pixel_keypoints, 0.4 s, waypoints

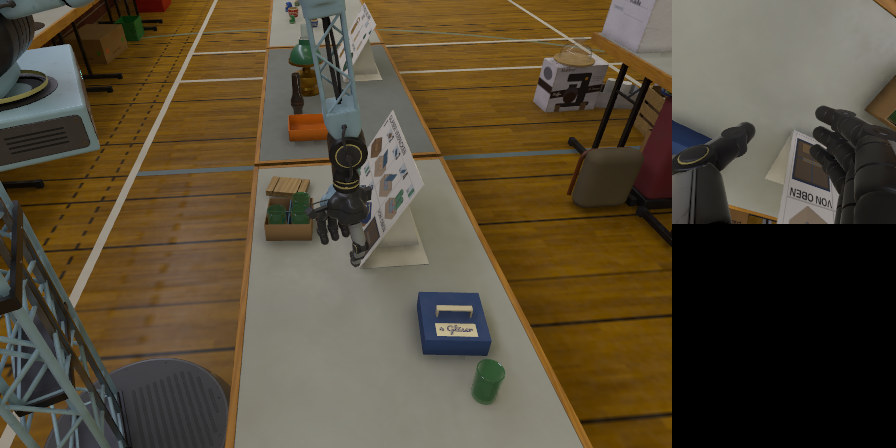R 22 52 1157, 0 78 63, -47 -56 68, 78, tips 0 -51 176, 30 49 178, 0 50 178, -30 50 178. Base. Camera 893, -1 -79 -62

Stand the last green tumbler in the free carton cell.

R557518415563602412543555427t500500500i500500500m500500500r500500500 B500500500
